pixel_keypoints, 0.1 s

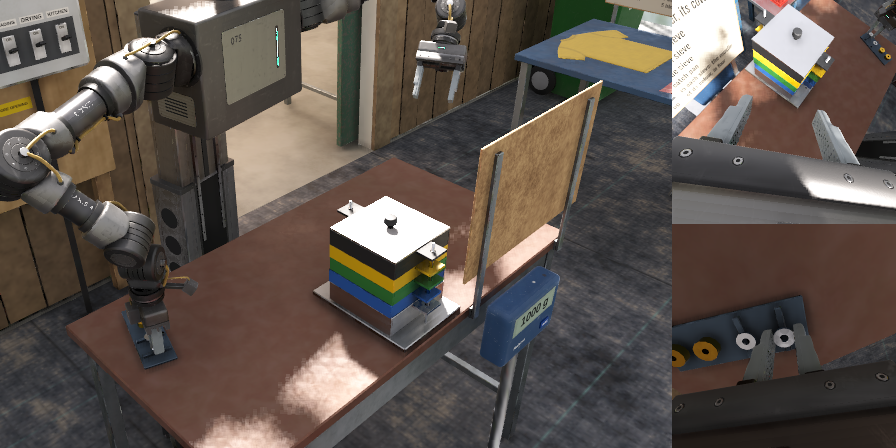R -372 246 1460, -1 84 55, 46 49 -74, 23. L 226 -300 1636, -22 96 -17, -95 -18 26, 71. Base. Camera 1049, 1 -83 -55

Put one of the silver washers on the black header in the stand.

R311586485318650480321659492 L606235500 B500500500
